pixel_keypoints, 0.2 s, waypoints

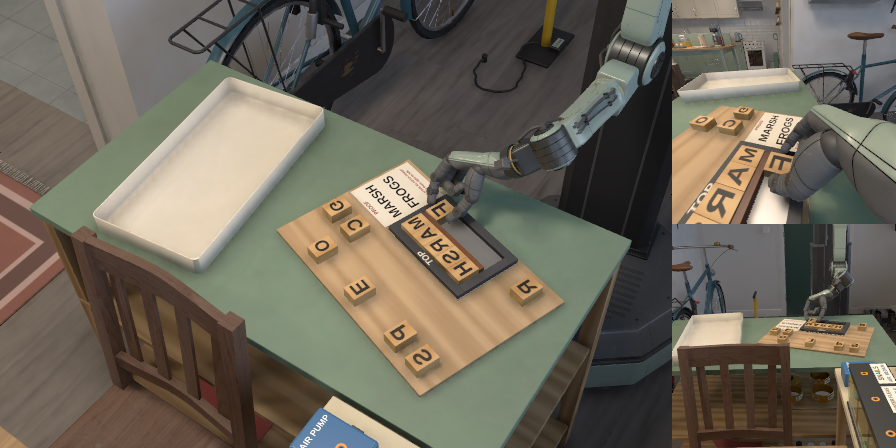R 215 -37 1742, -45 79 42, -54 -62 58, 25, tips 20 25 149, 20 87 150, 8 52 89, -13 49 80. Camera 2130, -6 -66 -75

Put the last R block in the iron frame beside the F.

R636397498613481497597459499t500500500i500499500m500500500r500500500
